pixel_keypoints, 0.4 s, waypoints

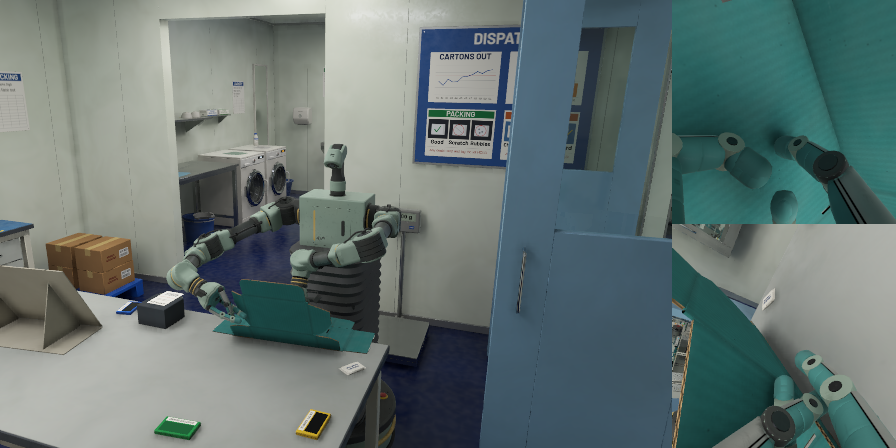R -308 286 1582, 84 49 -23, -38 84 38, 31, tips 0 34 130, 13 12 155, -17 10 155. L -151 366 1713, -14 97 -22, -9 -23 -97, 9, tips 0 0 147, 16 -9 108, -16 -9 108. Base. Camera 1619, 1 -97 -26

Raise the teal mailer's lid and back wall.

R383590509418606521411628521i500499500m494494501 L461609501455660499456661505t500501500i500500500m500500500 B500500500
